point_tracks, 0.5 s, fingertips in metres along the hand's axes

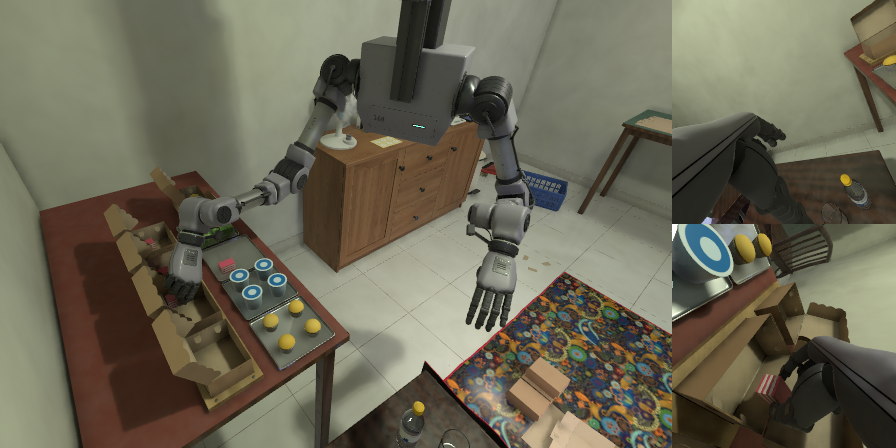R -410 184 878, -59 76 28, 48 61 -64, 13, tips 15 27 124, 22 66 125, 5 43 70, -11 40 63, -27 38 57. L 335 198 815, -12 88 45, 42 -37 83, 96, tips 15 12 123, 26 -105 124, 5 -106 125, -16 -106 122, -40 -102 103. Base. Camera 1583, 5 -80 -59
0: (197.9, 260.5, 0.845)
1: (174.4, 289.8, 0.888)
2: (176.8, 299.1, 0.868)
3 thumb: (0.015, 0.027, 0.124)
4 index: (0.022, 0.066, 0.125)
5 middle: (0.005, 0.043, 0.070)
6 ring: (-0.011, 0.040, 0.063)
7 little: (-0.027, 0.038, 0.057)
10: (491.8, 264.1, 0.761)
11: (477.0, 292.8, 0.863)
12: (473.3, 320.5, 0.766)
13 thumb: (0.015, 0.012, 0.123)
14 index: (0.026, -0.105, 0.124)
15 middle: (0.005, -0.106, 0.125)
16 ring: (-0.016, -0.106, 0.122)
17 little: (-0.040, -0.102, 0.103)
base: (0.000, 0.000, 0.000)

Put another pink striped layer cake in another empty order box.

0: (202.7, 276.8, 0.879)
1: (179.9, 304.7, 0.922)
2: (182.0, 313.1, 0.903)
3 thumb: (0.015, 0.030, 0.123)
4 index: (0.022, 0.064, 0.125)
5 middle: (0.005, 0.043, 0.071)
10: (491.8, 264.1, 0.761)
11: (477.1, 292.8, 0.863)
12: (473.3, 320.5, 0.767)
